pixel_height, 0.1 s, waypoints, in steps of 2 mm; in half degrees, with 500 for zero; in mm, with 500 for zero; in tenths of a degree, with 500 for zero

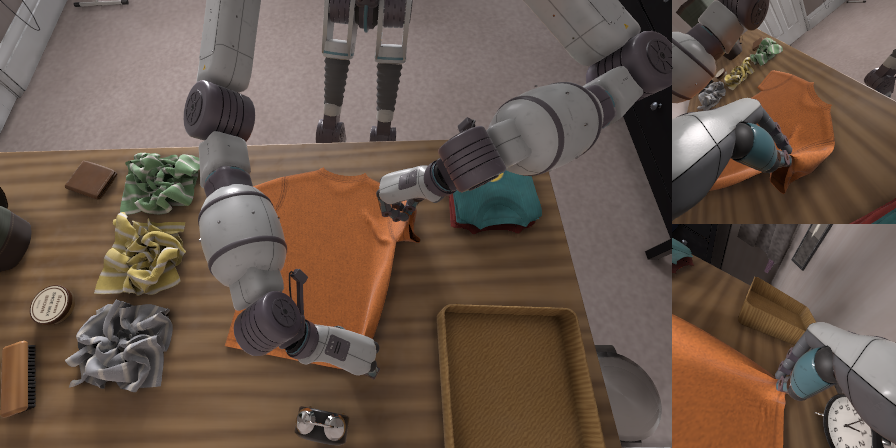R 2 805 65, 15 99 -6, 92 -16 -36, 0, tips 21 49 153, 29 65 155, 4 60 154. L 110 751 372, 15 99 -1, 98 -15 -12, 0, tips 21 -51 154, 29 -68 156, 4 -59 154. Base. Camera 1641, -5 91 41, 100 6 0

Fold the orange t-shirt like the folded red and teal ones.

R354354420498499496500t505537482i499474487m503489494 L393204450500499503500t505460481i499527487m503510494 B500500500
